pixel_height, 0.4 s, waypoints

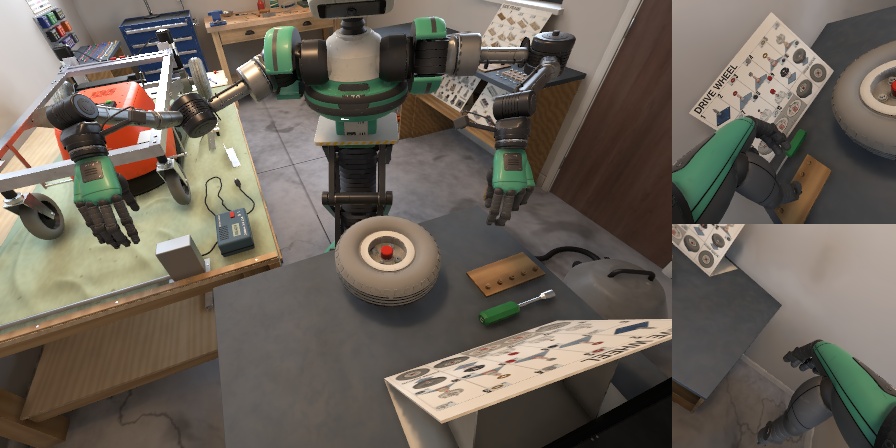R -448 409 471, 0 100 0, 39 0 -92, 95, tips 15 -8 124, 21 102 126, 4 102 125, -12 103 122, -27 100 104. L 314 485 529, 0 100 -1, 15 1 99, 44, tips 15 -17 125, 23 -76 126, 7 -76 125, -10 -40 66, -21 -39 60. Base. Camera 690, -5 69 73, 100 7 0

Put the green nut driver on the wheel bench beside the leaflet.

R132221281500500500501t500499500i500501499m500500500l500501499 L485197222501513500501t500500500i500500500m500500501r500500500l500500500 B500500500
